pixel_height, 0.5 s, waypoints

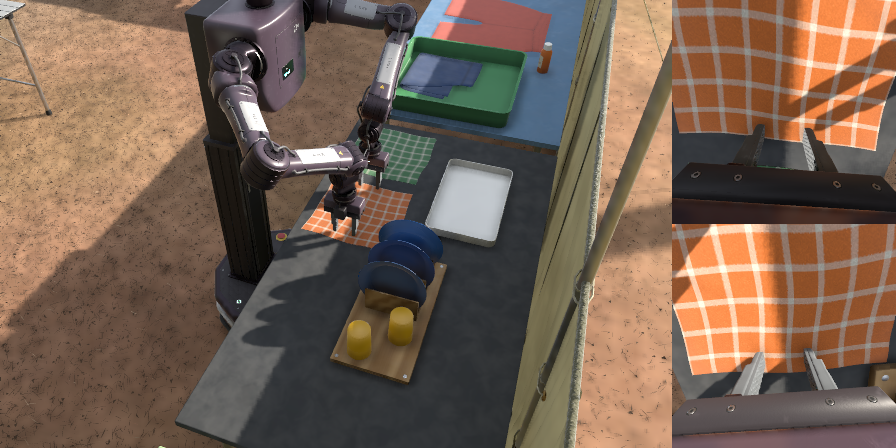R -3 1243 1280, 0 100 0, 93 0 -37, 48. L 79 1244 1491, 0 100 0, -93 0 36, 48. Base. Camera 1267, -2 69 72, 100 2 0

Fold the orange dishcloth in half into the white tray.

R344231012500501500500 L369185011500501500500 B500500500
